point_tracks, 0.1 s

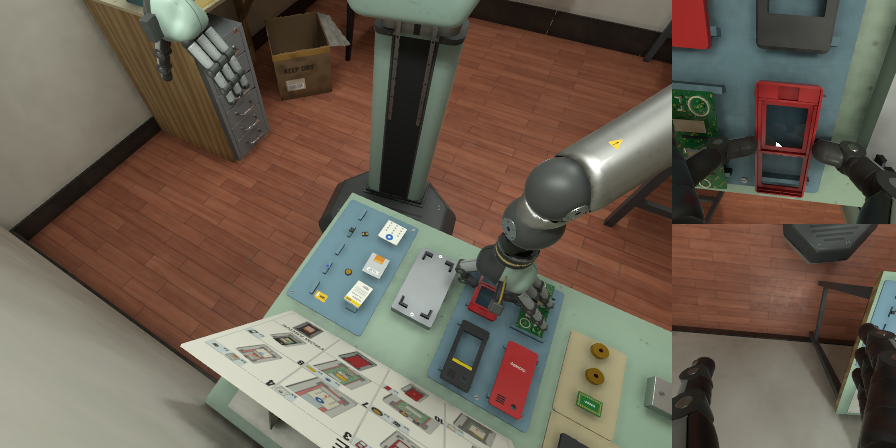R -240 -255 625, 5 54 84, 93 28 -23, 126, tips 0 -75 145, 23 74 147, 0 74 147, -23 74 147. L 293 130 674, 10 57 82, -85 -37 36, 44, tips 0 33 129, 23 -98 133, 0 -29 130, -23 -98 133. Base. Camera 660, -5 -54 -84
0: (169.4, 7.9, 0.524)
1: (165.5, 71.9, 0.642)
2: (235.0, 87.0, 0.608)
3: (0.000, -0.075, 0.145)
4: (0.023, 0.074, 0.147)
5: (0.000, 0.074, 0.147)
6: (-0.023, 0.074, 0.147)
10: (507.4, 260.9, 0.576)
11: (471.9, 283.8, 0.686)
12: (506.0, 298.7, 0.662)
13: (0.000, 0.033, 0.129)
14: (0.023, -0.098, 0.133)
15: (0.000, -0.029, 0.130)
16: (-0.023, -0.098, 0.133)
base: (0.000, 0.000, 0.000)

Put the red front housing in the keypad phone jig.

0: (169.3, 7.8, 0.524)
1: (165.5, 71.9, 0.642)
2: (235.0, 87.0, 0.608)
10: (508.8, 258.4, 0.569)
11: (473.3, 282.2, 0.678)
12: (506.6, 296.7, 0.656)
13: (0.000, 0.032, 0.129)
14: (0.023, -0.095, 0.135)
15: (0.000, -0.028, 0.130)
16: (-0.023, -0.095, 0.135)
